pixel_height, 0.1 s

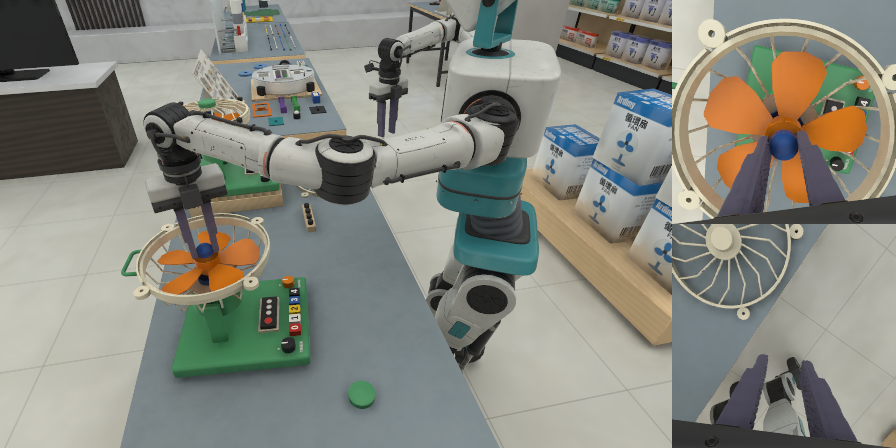R 159 545 1285, 0 100 0, 80 0 60, 38. L -278 505 625, 0 100 0, 89 0 45, 31. Base. Camera 756, -1 59 81, 100 2 0

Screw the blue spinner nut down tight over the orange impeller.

R386130211 L203247251499556501469 B500500500
